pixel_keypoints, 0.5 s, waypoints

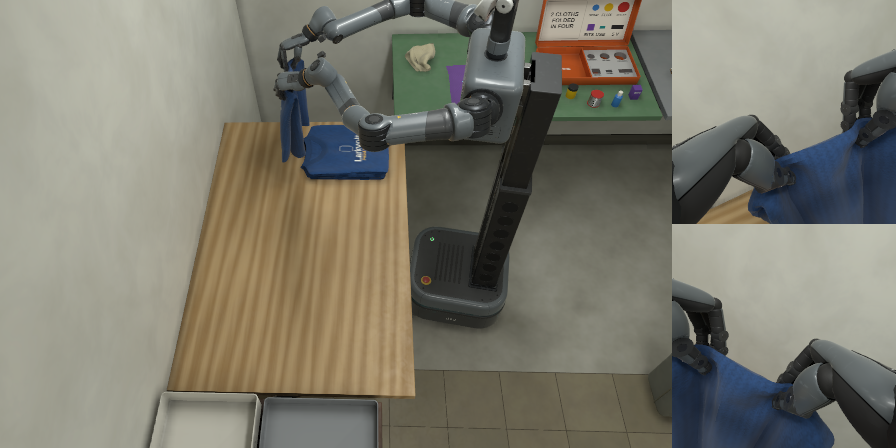R -178 -576 2073, -19 80 57, -98 -13 -15, 2, tips 16 34 125, 24 51 125, 6 54 125, -13 47 121. L -180 -477 2005, -17 27 95, 98 14 14, 3, tips 16 -34 125, 24 -54 126, 6 -54 125, -13 -49 122. Base. Camera 1758, -5 -58 -81

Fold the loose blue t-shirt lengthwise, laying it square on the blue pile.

R445220501441268501438267501t505535485i499481492m500490495r500498499 L440275501438301501435299501t505464484i499519492m500510495r501505498 B500500500
